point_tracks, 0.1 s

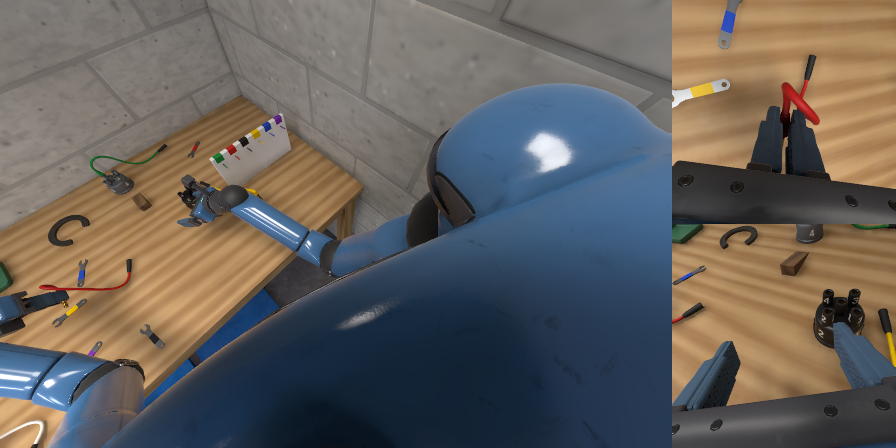R -462 -49 715, -85 8 52, 18 -88 44, 94. L -703 186 564, 4 -4 100, 88 -48 -5, 11. Base. Camera 721, 0 -44 -90
0: (211.6, 202.9, 0.653)
1: (181.8, 223.6, 0.690)
2: (198.2, 193.0, 0.740)
10: (-21.8, 319.1, 0.444)
11: (60.8, 294.1, 0.563)
12: (50.8, 299.7, 0.565)
base: (0.000, 0.000, 0.000)

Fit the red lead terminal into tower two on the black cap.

0: (211.7, 202.8, 0.653)
1: (181.9, 223.5, 0.690)
2: (198.2, 193.0, 0.740)
10: (-20.0, 317.7, 0.437)
11: (61.2, 287.4, 0.553)
12: (55.1, 290.2, 0.556)
base: (0.000, 0.000, -0.001)
